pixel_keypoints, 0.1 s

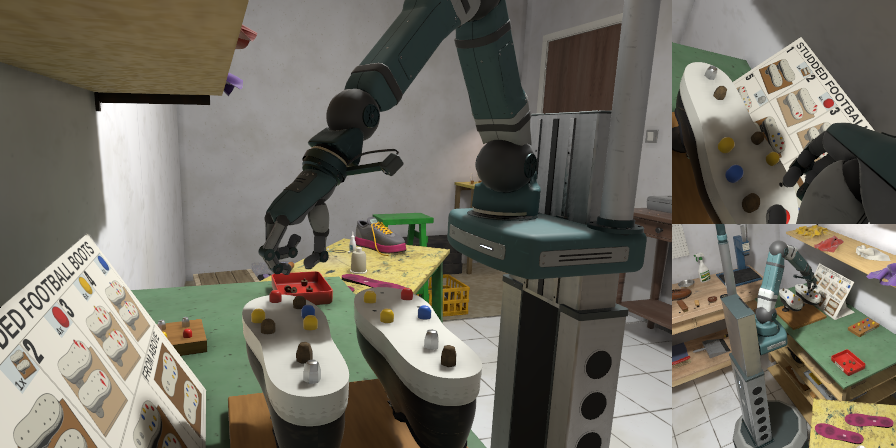R -52 66 640, -1 98 19, -74 12 -66, 12, tips 17 28 107, 17 66 108, 6 43 74. Base. Camera 409, 1 -98 -19

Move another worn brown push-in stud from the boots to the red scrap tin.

R461440487472571491450579485t500500500i500500500m500500499 B500500500
